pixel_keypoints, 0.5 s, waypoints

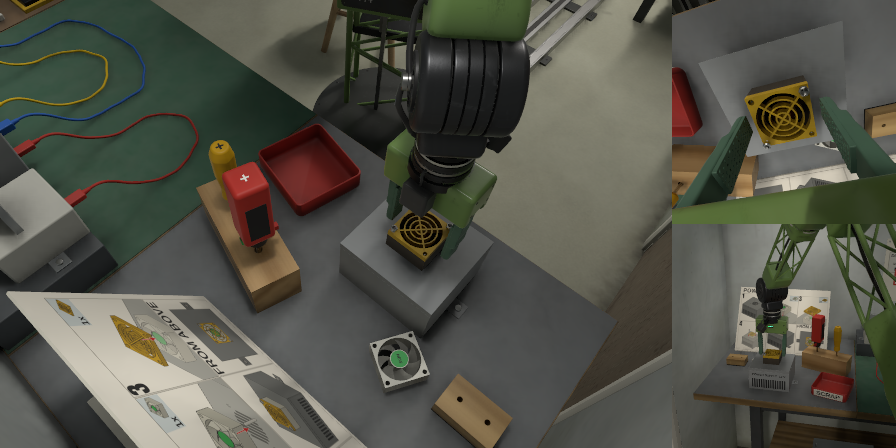R 108 7 650, -1 53 85, 74 57 -35, 76. Camera 1472, 1 -53 -85

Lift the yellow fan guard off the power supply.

R600422505562486497605532512
